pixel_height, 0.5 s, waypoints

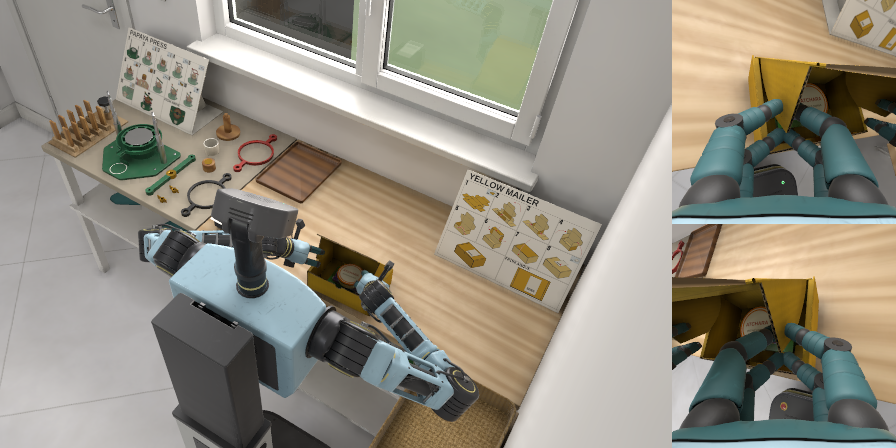R 140 1376 1072, 1 69 73, 86 37 -36, 0, tips 19 -6 131, 19 7 130, -19 4 130, -19 -6 130. L -16 1375 1166, 64 68 34, 71 -37 -59, 0, tips 19 6 131, 19 -8 130, -19 -5 130, -19 5 130. Base. Camera 1492, 2 72 69, 100 -3 0

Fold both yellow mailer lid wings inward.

R371279127491500506500t500519489i499470481m500472480r500528481 L318254126491500506500t500480488i500529482m500526482r500474482 B500500500
